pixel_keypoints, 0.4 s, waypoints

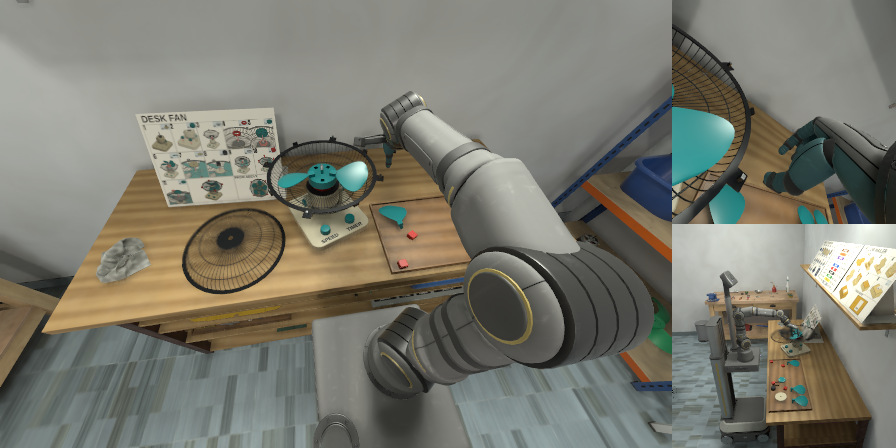R 141 -174 592, 8 51 86, 22 -85 48, 18, tips 13 18 104, 13 61 106, 5 36 63. Base. Head -9 53. Camera 607, 0 -61 -79

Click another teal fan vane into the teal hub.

R611376602601434587608421572t500500500i500500500m500500499
